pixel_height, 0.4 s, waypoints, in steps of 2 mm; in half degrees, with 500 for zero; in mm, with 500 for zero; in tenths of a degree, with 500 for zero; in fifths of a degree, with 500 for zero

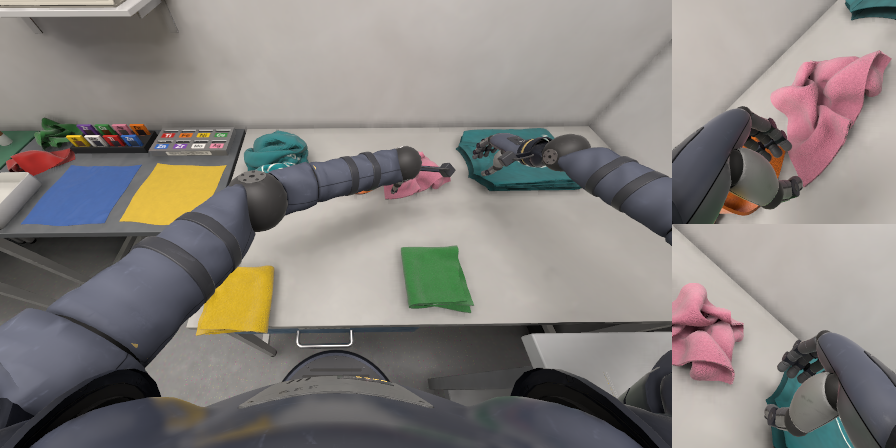R 423 494 545, -5 97 26, -18 -26 95, 42, tips 15 18 124, 21 75 125, 4 75 125, -12 75 122, -28 77 109. L 173 543 514, 1 100 9, -13 9 -99, 32, tips 15 -23 124, 21 -70 126, 4 -70 125, -12 -70 122, -27 -73 110. Base. Head 0 56. Camera 1428, 0 83 56, 100 0 0

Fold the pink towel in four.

R474163464506498501498t500501500i501500500m500500500r500498500l500498500 L393182441499506500500t500501500m500499500r500499500l500499500 B500500500
